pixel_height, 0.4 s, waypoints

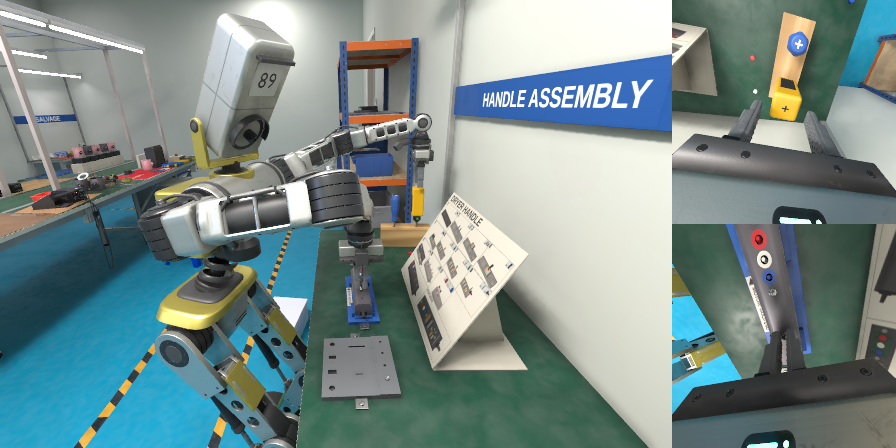R 48 452 738, 0 100 0, 100 0 0, 8. L 294 277 1143, 0 100 -1, 12 1 99, 60. Base. Camera 524, -2 35 94, 100 4 0

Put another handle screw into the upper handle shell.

R360284069500501500499 L418181248500500500500 B500500500
